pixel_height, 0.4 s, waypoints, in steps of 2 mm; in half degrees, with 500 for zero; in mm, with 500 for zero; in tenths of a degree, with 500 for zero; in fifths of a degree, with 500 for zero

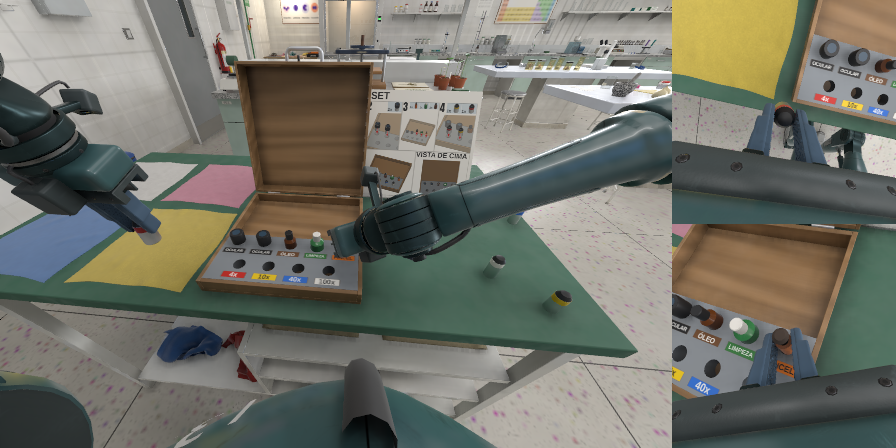R 19 314 330, -30 71 64, 90 0 43, 17. L -287 209 251, 1 96 26, 100 1 -8, 22. Base. Head 6 40. Camera 1182, 0 64 77, 100 0 0

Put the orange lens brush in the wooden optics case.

R344240429500500500495 L139222486500500500494 B500500500
